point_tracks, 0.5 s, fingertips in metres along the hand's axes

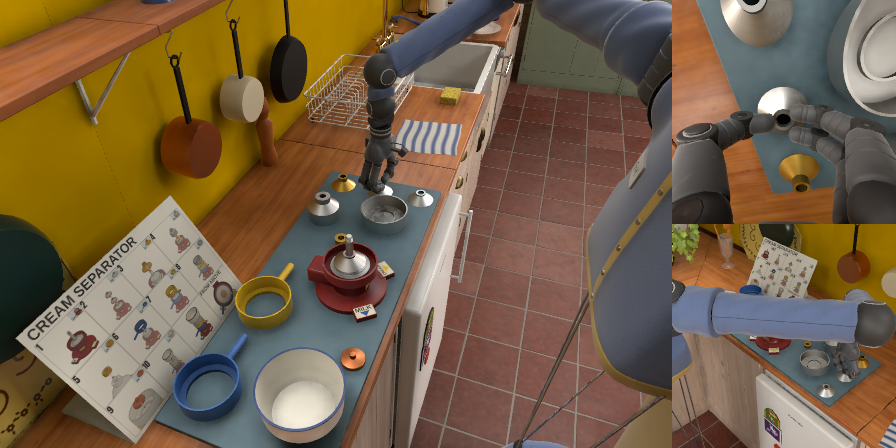R 134 -117 1484, 5 76 65, -61 53 -58, 17, tips 0 -23 159, 15 16 160, -15 17 160. Base. Camera 1819, -5 -77 -64
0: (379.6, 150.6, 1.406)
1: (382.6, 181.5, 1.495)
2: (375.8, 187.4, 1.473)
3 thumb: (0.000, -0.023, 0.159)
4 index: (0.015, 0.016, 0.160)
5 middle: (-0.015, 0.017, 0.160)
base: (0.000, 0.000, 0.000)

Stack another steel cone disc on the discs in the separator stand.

0: (379.5, 147.0, 1.398)
1: (381.2, 179.4, 1.482)
2: (377.1, 183.0, 1.469)
3 thumb: (0.000, -0.016, 0.156)
4 index: (0.015, 0.013, 0.159)
5 middle: (-0.015, 0.012, 0.158)
